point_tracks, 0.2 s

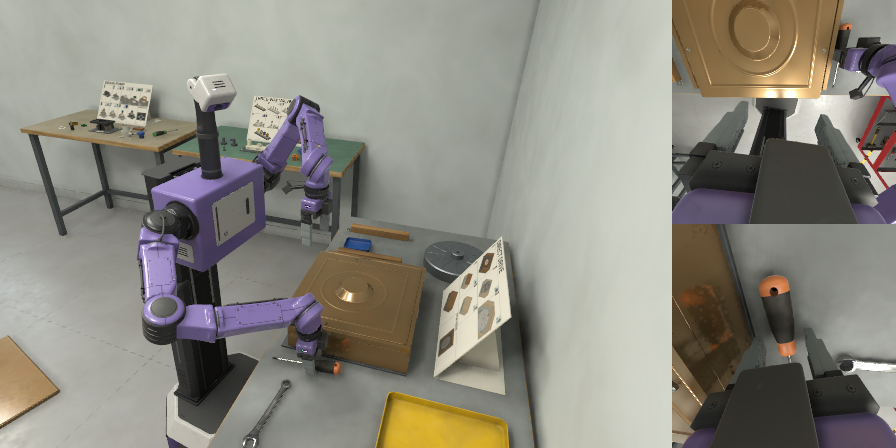R -64 389 1221, 6 80 59, -23 59 -78, 55. L -58 28 1249, -3 88 47, -45 41 -80, 94. Base. Camera 941, 3 -88 -47
0: (308.2, 332.4, 1.150)
1: (315.8, 349.3, 1.250)
2: (308.7, 371.4, 1.192)
10: (315.5, 195.0, 1.193)
11: (305.3, 241.4, 1.204)
12: (324.2, 224.6, 1.295)
base: (0.000, 0.000, 0.000)

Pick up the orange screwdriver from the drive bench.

0: (308.2, 335.0, 1.155)
1: (315.8, 351.7, 1.255)
2: (308.8, 373.8, 1.197)
10: (315.5, 195.0, 1.193)
11: (305.2, 241.4, 1.204)
12: (324.2, 224.6, 1.295)
